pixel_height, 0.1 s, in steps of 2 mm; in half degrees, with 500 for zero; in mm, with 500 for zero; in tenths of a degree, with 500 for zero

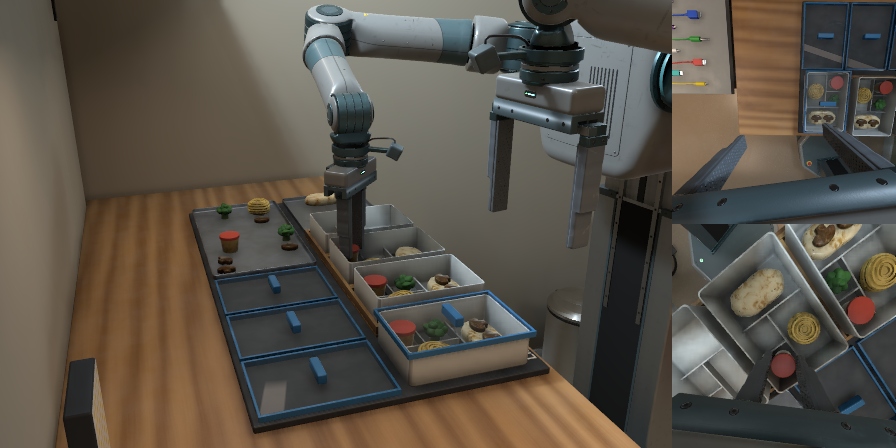R 23 497 1186, 0 100 0, -47 0 -88, 40. L 237 284 760, 0 100 0, -44 0 90, 128. Base. Camera 1399, -1 35 93, 100 2 0

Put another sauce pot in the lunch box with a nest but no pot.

R351247450500500501503 L534217557 B500500500
